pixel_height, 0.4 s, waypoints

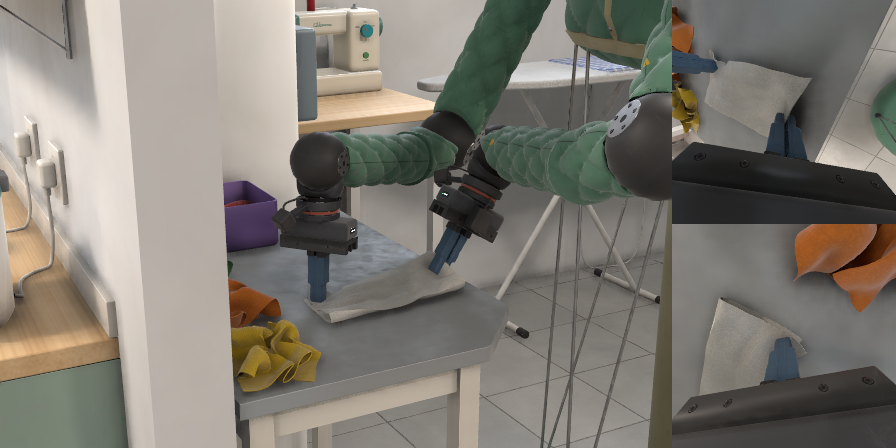R -36 545 1400, -3 100 -6, -91 0 41, 0. L 157 527 1463, -48 85 -22, 76 53 37, 2. Base. Camera 560, 0 30 96, 100 2 0

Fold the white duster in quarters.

R308295014500500500500 L438266033500500500498 B500500500
